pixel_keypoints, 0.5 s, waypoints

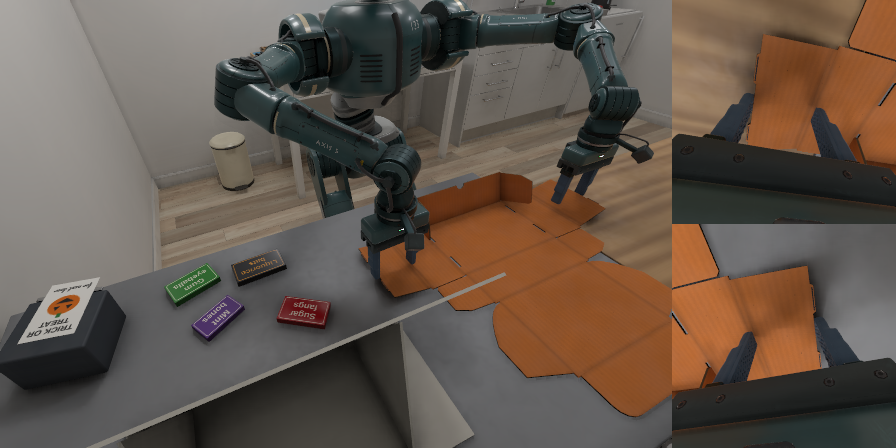R 110 77 636, 8 77 64, -91 33 -27, 69. L 545 -71 774, 2 79 62, -91 27 -31, 69. Base. Camera 489, -5 -78 -63

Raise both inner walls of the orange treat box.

R579463504581536498546551484 L737386469711463495739438471 B499500500
